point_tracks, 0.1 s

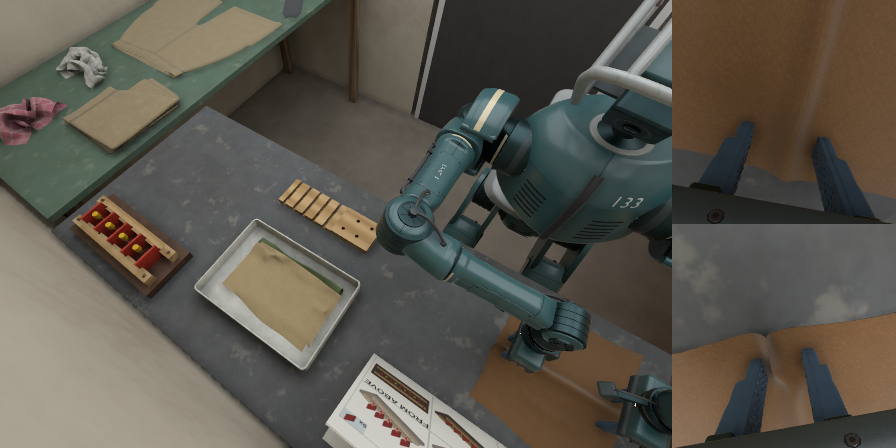R 378 267 709, 4 49 87, 57 -72 38, 30. L 535 368 644, 4 49 87, 57 -72 39, 50. Base. Camera 1576, -4 -49 -87
0: (537.6, 335.7, 0.605)
1: (506.0, 356.9, 0.699)
2: (514.5, 336.6, 0.718)
10: (657.7, 411.0, 0.540)
11: (612.3, 394.4, 0.658)
12: (603.3, 428.0, 0.631)
base: (0.000, 0.000, 0.000)

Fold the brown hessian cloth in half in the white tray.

0: (536.0, 336.3, 0.608)
1: (505.4, 355.8, 0.704)
2: (512.7, 338.6, 0.720)
10: (656.2, 411.4, 0.543)
11: (610.8, 396.2, 0.659)
12: (602.7, 426.6, 0.635)
